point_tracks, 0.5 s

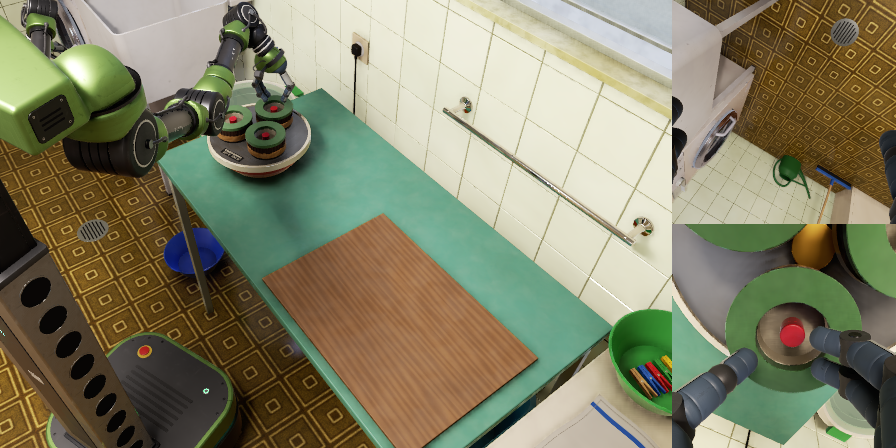R -176 -368 1682, 2 68 73, -96 -19 20, 35, tips 0 -27 145, 12 25 147, -12 25 146. L -904 -497 1866, -11 26 96, -55 79 -28, 126, tips 0 75 145, 12 -74 147, -12 -74 147. Base. Camera 1981, 0 -68 -73
0: (269.4, 58.1, 1.594)
1: (282.7, 96.5, 1.676)
2: (264.8, 93.7, 1.688)
3: (0.000, -0.027, 0.145)
4: (0.012, 0.025, 0.147)
5: (-0.012, 0.025, 0.146)
10: (37.3, 46.5, 1.751)
11: (35.5, 83.6, 1.846)
12: (67.0, 50.9, 1.886)
13: (0.000, 0.075, 0.145)
14: (0.012, -0.074, 0.147)
15: (-0.012, -0.074, 0.147)
base: (0.000, 0.000, 0.000)

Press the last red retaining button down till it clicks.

0: (274.5, 60.7, 1.511)
1: (298.2, 100.0, 1.585)
2: (271.1, 99.0, 1.609)
3: (0.000, -0.039, 0.145)
4: (0.012, 0.037, 0.147)
5: (-0.012, 0.037, 0.146)
10: (37.3, 46.6, 1.751)
11: (35.5, 83.6, 1.846)
12: (67.0, 51.0, 1.887)
